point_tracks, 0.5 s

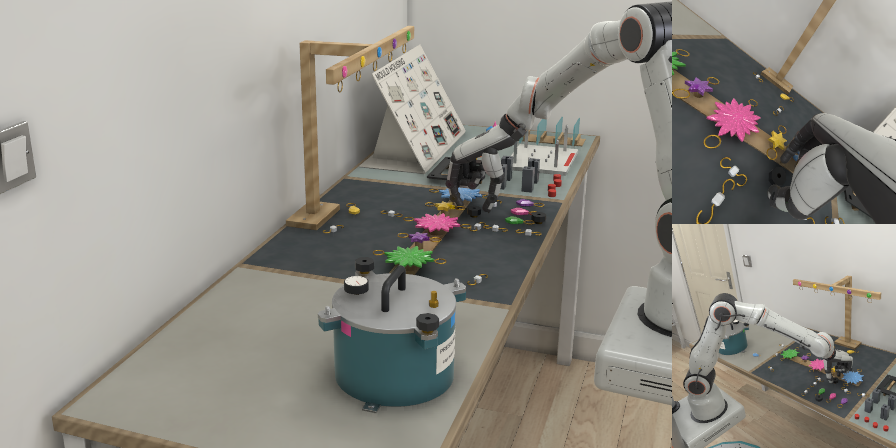R 323 -50 2122, 3 93 37, -92 -13 38, 26, tips 21 34 176, 21 100 178, 9 62 105, -14 57 93, -30 56 85. Base. Camera 790, -3 -93 -37
0: (473.8, 152.9, 2.078)
1: (481.9, 202.8, 2.114)
2: (462.8, 200.6, 2.131)
3: (0.021, 0.034, 0.176)
4: (0.021, 0.100, 0.178)
5: (0.009, 0.062, 0.105)
6: (-0.014, 0.057, 0.093)
7: (-0.030, 0.056, 0.085)
base: (0.000, 0.000, 0.000)

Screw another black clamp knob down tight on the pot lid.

0: (474.1, 156.6, 2.081)
1: (481.1, 206.3, 2.118)
2: (463.9, 204.2, 2.134)
3: (0.021, 0.039, 0.176)
4: (0.021, 0.094, 0.178)
